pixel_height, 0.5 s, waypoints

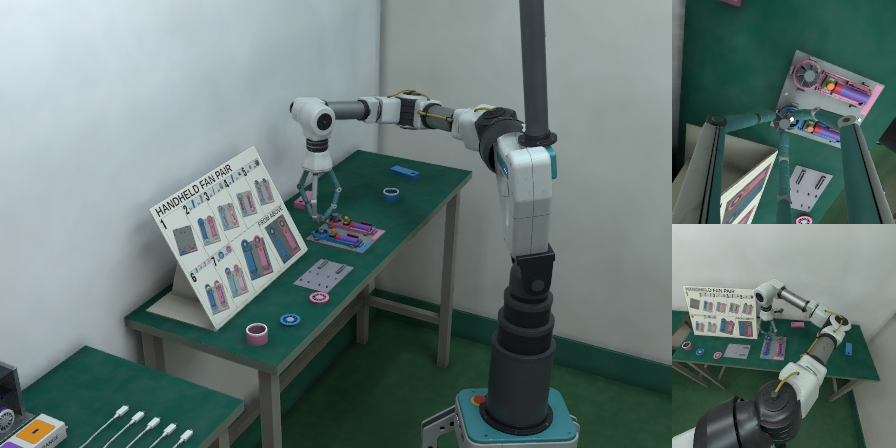R -53 1033 2149, 0 100 1, 78 1 -62, 31, tips 0 -21 199, 20 11 199, -19 11 200. Base. Camera 1097, 0 44 90, 100 0 0

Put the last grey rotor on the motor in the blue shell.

R320221050500500499485t500513496i483491494m518489493 B500500500
